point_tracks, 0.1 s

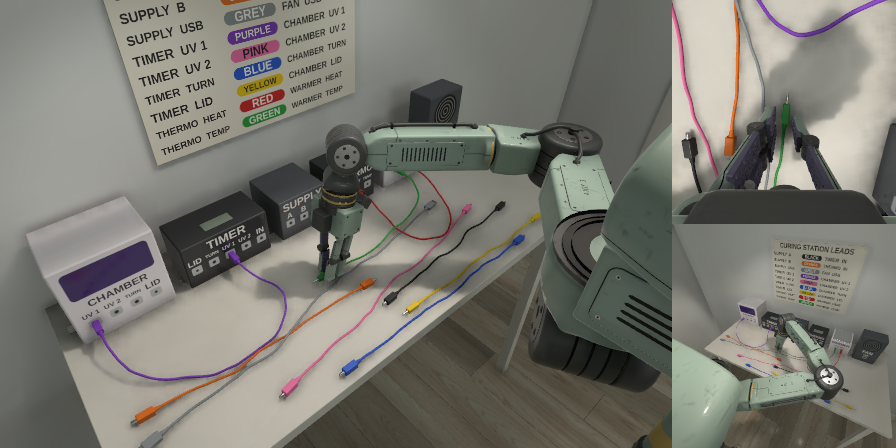R -13 83 884, -12 85 51, -69 -44 57, 20. Base. Camera 647, -3 -77 -63
0: (335.6, 212.4, 0.823)
1: (335.2, 270.4, 0.873)
2: (321.3, 260.3, 0.896)
base: (0.000, 0.000, 0.000)

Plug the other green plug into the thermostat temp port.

0: (335.6, 214.1, 0.827)
1: (335.3, 271.8, 0.876)
2: (321.4, 261.7, 0.899)
